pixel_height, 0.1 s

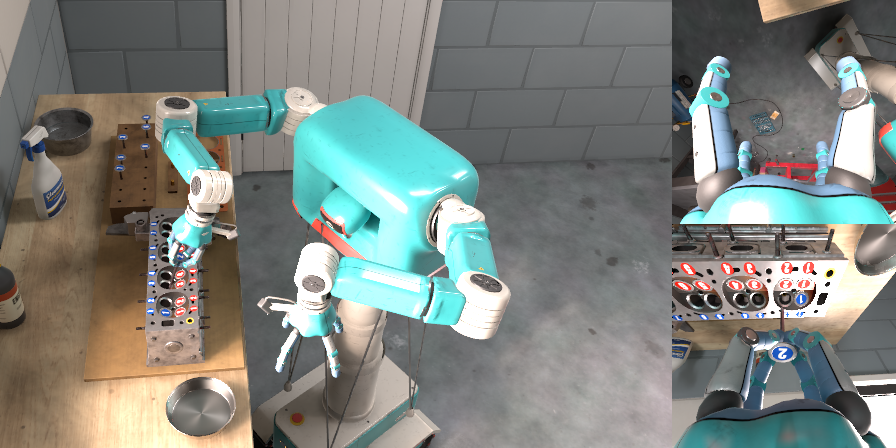R -253 1189 1140, -35 93 -11, -54 -30 -79, 1, tips 0 -7 121, 4 0 121, 0 7 120, -10 0 121. L 38 1130 878, 0 100 0, -66 0 75, 126, tips 0 73 123, 73 0 123, 0 -73 123, -73 0 123. Base. Camera 1441, 5 68 73, 100 -8 0

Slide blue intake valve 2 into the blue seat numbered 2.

R177268235499500501499t500512492i481499486m500484489r521499486 L310345311 B500500500
